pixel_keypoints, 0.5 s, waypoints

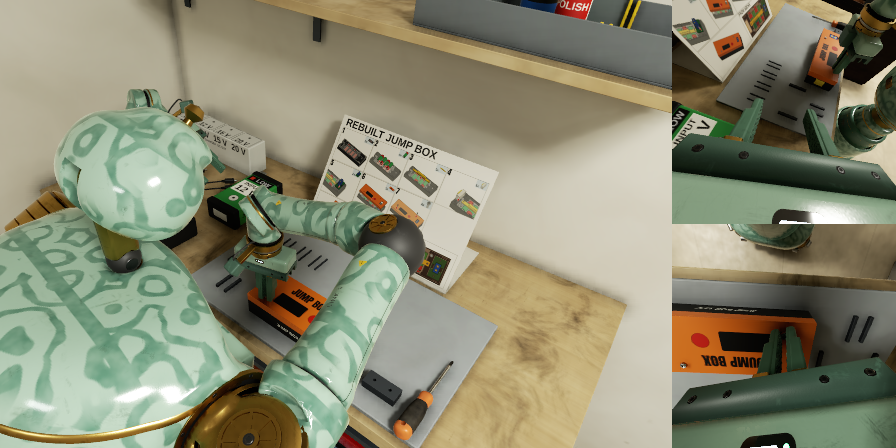R -141 141 989, -6 79 61, -93 -26 25, 8. L -287 -116 1111, 70 71 10, -44 53 -72, 54. Base. Camera 804, 5 -79 -61

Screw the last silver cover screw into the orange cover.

R428536499430606496430596505 L337367500 B500500500
